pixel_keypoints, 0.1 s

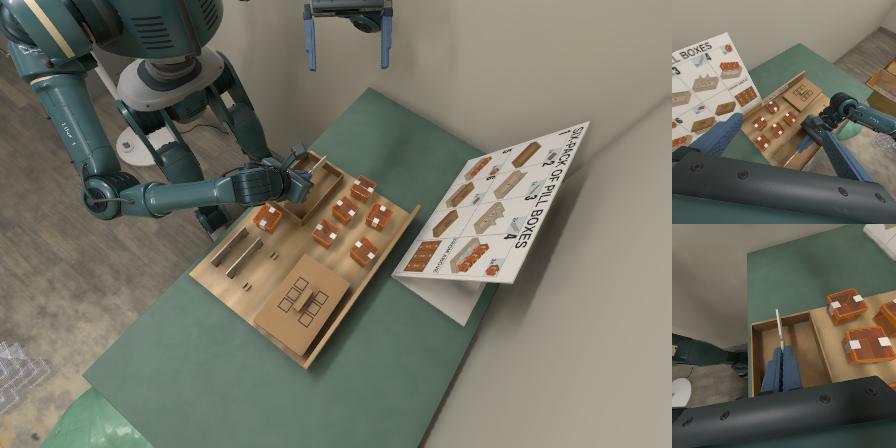R -73 -113 787, 37 -22 90, 81 55 -20, 2. L 21 -272 557, 3 96 28, -100 3 2, 110. Camera 739, 8 -43 -90

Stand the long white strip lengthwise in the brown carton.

R442437507467426505471430507 L510138500
